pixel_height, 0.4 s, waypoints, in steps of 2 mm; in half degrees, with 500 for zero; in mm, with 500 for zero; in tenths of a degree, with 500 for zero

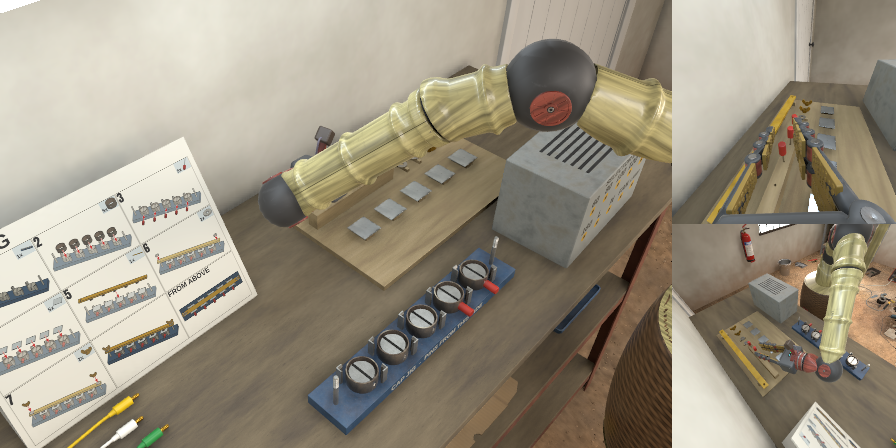R 31 759 1018, 39 35 85, 91 1 -42, 30. Base. Camera 1740, 0 67 74, 100 0 0

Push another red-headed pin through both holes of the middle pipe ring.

R350167474500499500494 B500500500
